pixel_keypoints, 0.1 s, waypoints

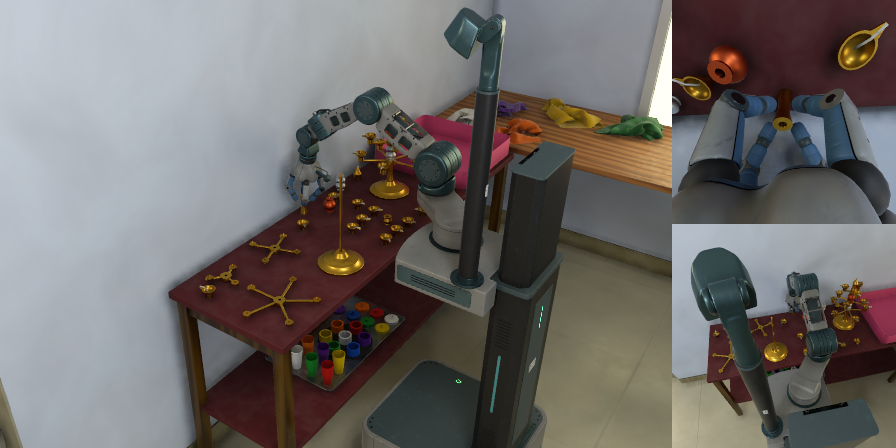R -113 -97 2526, -10 77 64, -99 -4 -10, 36, tips 0 -27 157, 28 0 158, 0 28 158, -28 0 158. Base. Camera 1273, 0 -86 -51

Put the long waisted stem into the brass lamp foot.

R470420502473461502461460502t500504500i496500500m500496500r503500500 B500500500
